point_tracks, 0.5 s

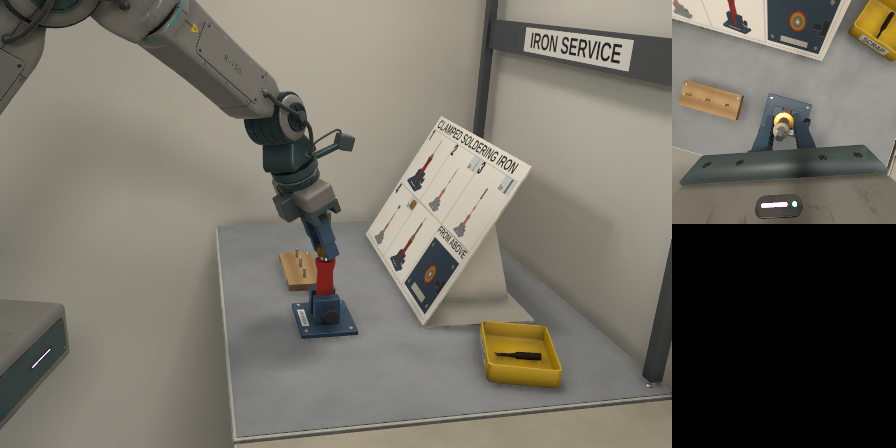R -17 35 1019, 30 81 50, 52 30 -80, 26. Camera 504, 3 -94 -33
0: (298.8, 180.6, 0.959)
1: (316.4, 240.9, 1.038)
2: (331.5, 250.7, 1.001)

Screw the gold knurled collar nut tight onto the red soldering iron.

0: (298.6, 173.5, 1.000)
1: (326.7, 244.1, 1.030)
2: (321.7, 248.3, 1.012)
